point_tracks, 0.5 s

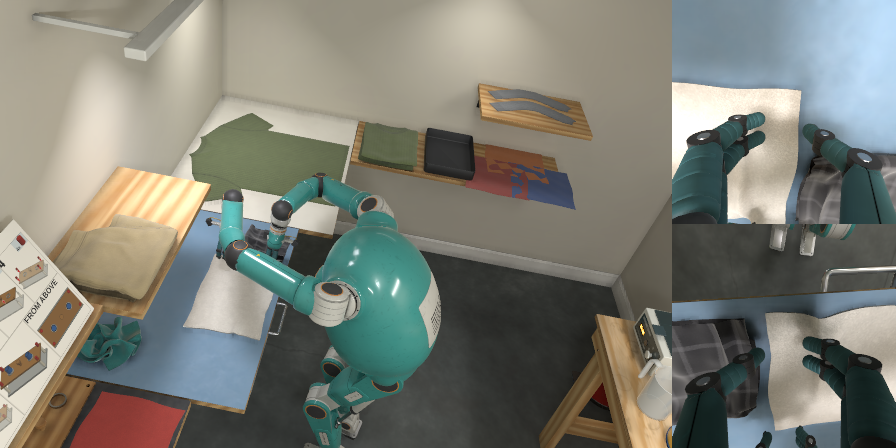R -238 139 2128, -22 79 57, -13 55 -82, 41, tips 0 -30 146, 12 28 146, -12 28 146. L -409 101 2140, -22 79 57, 14 -55 82, 41, tips 0 29 146, 12 -29 147, -12 -28 147. Base. Camera 2351, 13 -75 -64
0: (275.6, 235.4, 2.060)
1: (271.9, 256.0, 2.153)
2: (268.3, 266.1, 2.103)
3: (0.000, -0.030, 0.146)
4: (0.012, 0.028, 0.146)
5: (-0.012, 0.028, 0.146)
10: (228.0, 224.6, 2.072)
11: (226.5, 245.5, 2.165)
12: (221.6, 255.3, 2.115)
13: (0.000, 0.029, 0.146)
14: (0.012, -0.029, 0.147)
15: (-0.012, -0.028, 0.147)
base: (0.000, 0.000, 0.000)

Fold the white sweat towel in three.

0: (274.8, 240.6, 2.064)
1: (271.7, 260.7, 2.158)
2: (268.0, 271.1, 2.109)
4: (0.012, 0.029, 0.146)
5: (-0.012, 0.029, 0.146)
10: (226.9, 228.8, 2.081)
11: (226.0, 249.2, 2.175)
12: (221.1, 259.2, 2.125)
13: (0.000, 0.030, 0.146)
14: (0.012, -0.028, 0.147)
15: (-0.012, -0.029, 0.147)
